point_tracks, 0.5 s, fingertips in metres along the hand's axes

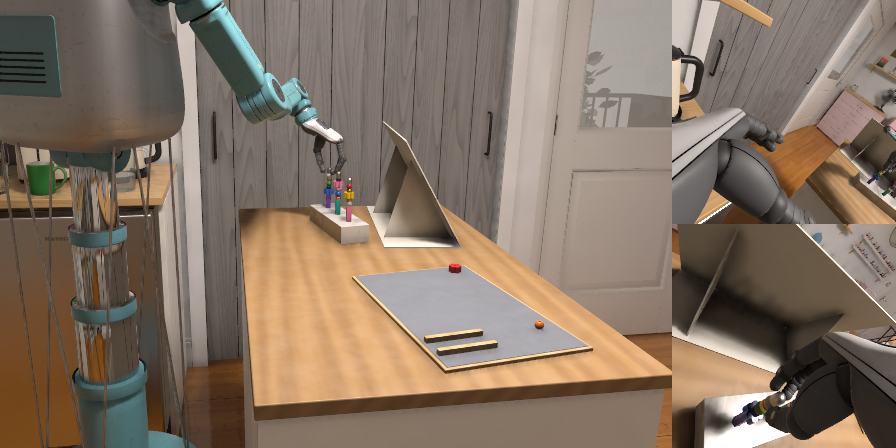R -20 -151 1694, -2 96 27, 93 12 -35, 16, tips 12 32 124, 24 63 125, 6 64 125. L -679 -326 1745, 84 47 -26, -36 12 -93, 96, tips 15 12 123, 21 -106 124, 4 -106 125. Base. Camera 463, 2 -96 -27
0: (328.4, 123.3, 1.662)
1: (321.6, 167.1, 1.700)
2: (333.8, 168.2, 1.688)
3 thumb: (0.012, 0.032, 0.124)
4 index: (0.024, 0.063, 0.125)
5 middle: (0.006, 0.064, 0.125)
10: (61.7, 89.1, 1.776)
11: (77.5, 105.9, 1.691)
12: (107.2, 107.9, 1.799)
13 thumb: (0.015, 0.012, 0.123)
14 index: (0.021, -0.106, 0.124)
15 middle: (0.004, -0.106, 0.125)
base: (0.000, 0.000, 0.000)

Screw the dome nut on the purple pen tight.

0: (328.3, 123.5, 1.660)
1: (320.5, 167.9, 1.690)
2: (334.4, 167.8, 1.695)
3 thumb: (0.015, 0.031, 0.124)
5 middle: (0.007, 0.063, 0.125)
10: (61.8, 89.1, 1.776)
11: (77.6, 105.9, 1.691)
12: (107.2, 107.9, 1.799)
